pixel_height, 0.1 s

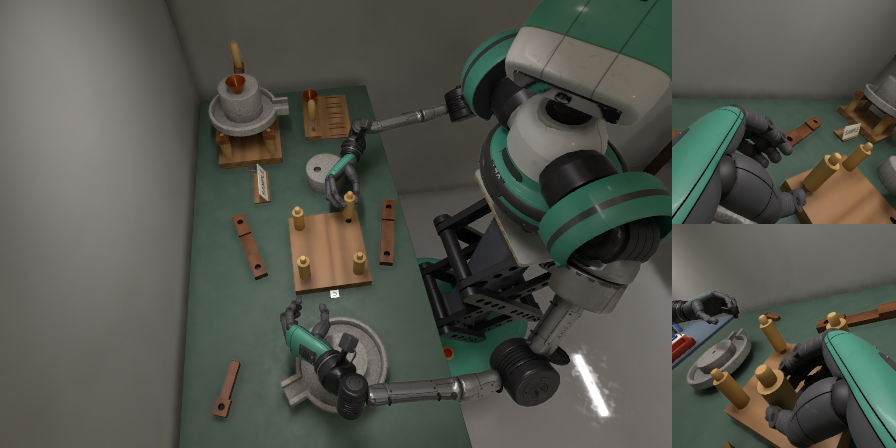R 33 864 654, 33 39 -86, -91 -10 -40, 23, tips 15 29 123, 22 66 125, 4 67 125, -12 62 121, -27 64 109. L -58 821 338, 9 44 89, 99 5 -12, 36, tips 15 -21 125, 21 -72 125, 4 -72 125, -12 -73 122, -28 -75 110. Base. Camera 976, 0 83 56, 100 0 0

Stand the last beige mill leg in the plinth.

R348203106499500500485t499530488i499484494m500490496r501494498l500500500 L309306156500500500499t500500500i500500500m500500500r500500500l500499500 B500500500
